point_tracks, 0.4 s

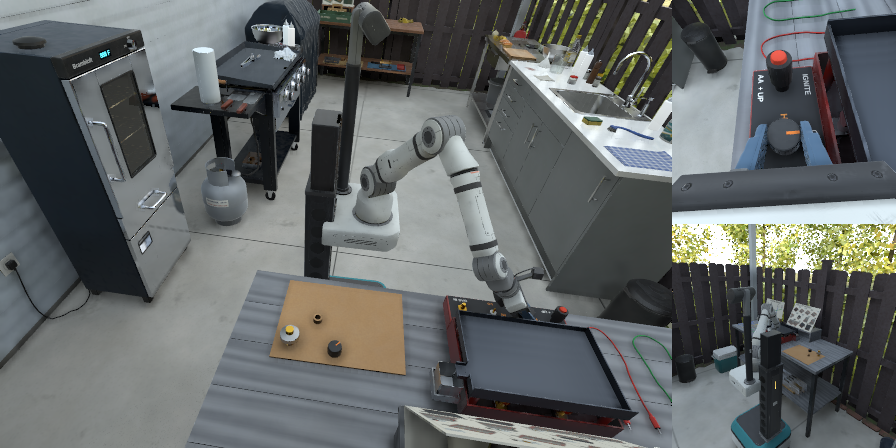R 543 250 1006, 66 63 41, -11 62 -78, 37. Base. Camera 1726, 7 -77 -63
0: (507.2, 287.9, 0.957)
1: (523.7, 303.4, 1.028)
2: (529.9, 319.7, 0.984)
base: (0.000, 0.000, 0.000)

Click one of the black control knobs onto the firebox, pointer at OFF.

0: (507.4, 287.7, 0.956)
1: (523.1, 301.2, 1.033)
2: (531.0, 321.8, 0.977)
